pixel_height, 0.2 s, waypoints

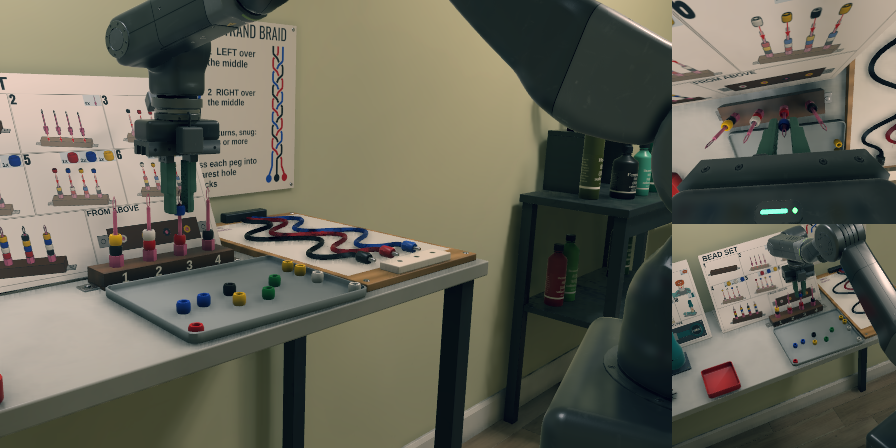R -222 173 938, 0 100 0, 76 0 65, 16. Camera 272, 1 20 98, 100 -3 0

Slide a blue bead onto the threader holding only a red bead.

R178218078500500500496
